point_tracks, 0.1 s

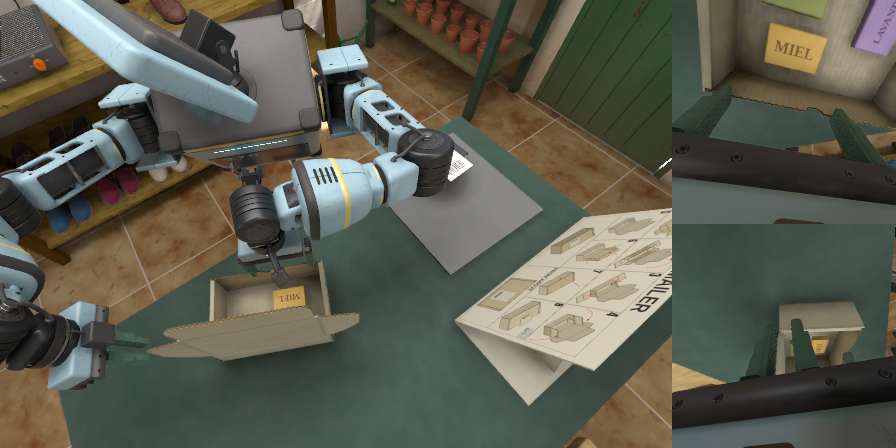R -335 216 571, 41 40 82, -31 -78 54, 18. L -114 87 706, 7 50 87, -99 17 -2, 110. Base. Camera 734, -7 -49 -87
0: (62.6, 341.9, 0.473)
1: (138.2, 361.0, 0.561)
2: (138.4, 339.4, 0.581)
10: (267.2, 238.5, 0.602)
11: (250.4, 269.9, 0.704)
12: (311.4, 259.2, 0.707)
base: (0.000, 0.000, 0.000)

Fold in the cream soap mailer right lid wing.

0: (52.2, 358.4, 0.466)
1: (134.7, 372.0, 0.552)
2: (136.6, 350.5, 0.570)
10: (269.3, 243.2, 0.615)
11: (252.4, 272.8, 0.718)
12: (312.3, 262.4, 0.721)
